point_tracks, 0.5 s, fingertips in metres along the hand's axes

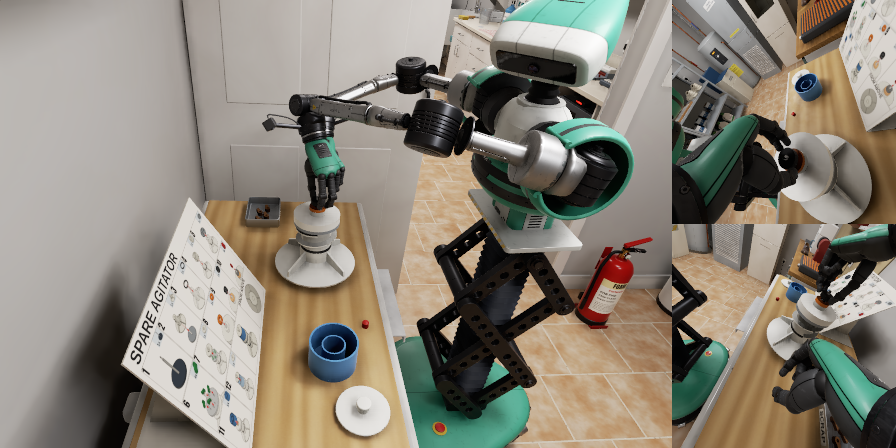R -6 -114 1271, 15 83 53, -9 55 -83, 8, tips 15 30 124, 15 63 125, 6 43 74, -10 40 66, -22 39 60. L -43 -59 1046, -7 83 56, -51 -51 70, 34, tips 15 -22 124, 24 -72 125, 6 -71 125, -10 -40 66, -21 -39 59. Base. Camera 751, 6 -83 -56
0: (326.3, 145.6, 1.207)
1: (333.3, 181.6, 1.282)
2: (332.4, 186.1, 1.259)
3 thumb: (0.015, 0.030, 0.124)
4 index: (0.015, 0.063, 0.125)
5 middle: (0.006, 0.043, 0.074)
6 ring: (-0.010, 0.040, 0.066)
7 little: (-0.022, 0.039, 0.060)
10: (319.6, 152.4, 0.980)
11: (312.0, 193.1, 1.065)
12: (322.7, 203.7, 1.028)
13 thumb: (0.015, -0.022, 0.124)
14 index: (0.024, -0.072, 0.125)
15 middle: (0.006, -0.071, 0.125)
16 ring: (-0.010, -0.040, 0.066)
17 little: (-0.021, -0.039, 0.059)
base: (0.000, 0.000, 0.000)

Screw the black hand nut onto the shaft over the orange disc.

0: (326.3, 145.7, 1.207)
1: (333.4, 181.6, 1.283)
2: (332.4, 186.2, 1.259)
4 index: (0.015, 0.064, 0.125)
10: (319.4, 152.5, 0.981)
11: (314.0, 195.3, 1.058)
12: (320.2, 201.4, 1.036)
13 thumb: (0.016, -0.033, 0.123)
14 index: (0.023, -0.066, 0.125)
15 middle: (0.006, -0.066, 0.124)
16 ring: (-0.010, -0.040, 0.064)
17 little: (-0.021, -0.039, 0.058)
